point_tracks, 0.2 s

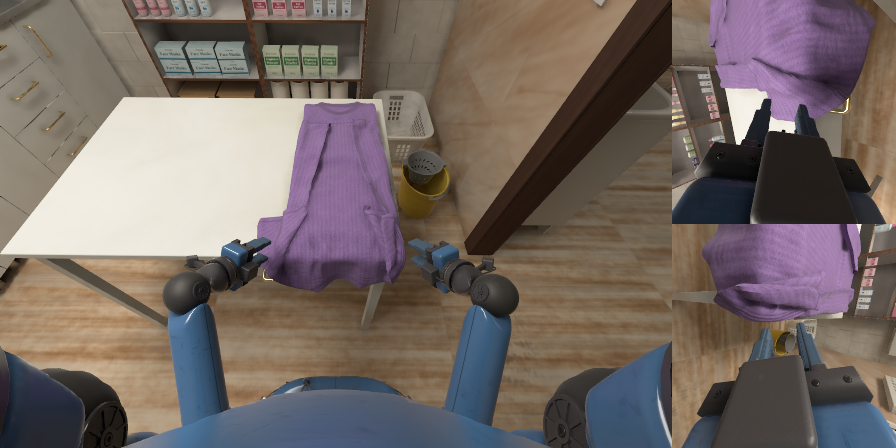R 200 68 698, -35 -26 90, -25 -90 -36, 36. L -183 65 700, 36 -26 90, -26 89 36, 36. Base. Head 0 55. Camera 1472, 0 -57 -82
0: (450.6, 270.4, 0.590)
1: (417.5, 260.1, 0.708)
2: (414.1, 240.7, 0.688)
10: (227.4, 268.5, 0.592)
11: (259.5, 258.7, 0.710)
12: (263.3, 239.1, 0.690)
base: (0.000, 0.000, 0.000)
head: (-0.002, 0.960)

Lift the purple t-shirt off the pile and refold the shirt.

0: (461.1, 269.4, 0.584)
1: (426.2, 260.5, 0.702)
2: (422.7, 240.7, 0.684)
10: (216.8, 267.3, 0.586)
11: (250.4, 259.0, 0.705)
12: (254.5, 239.1, 0.686)
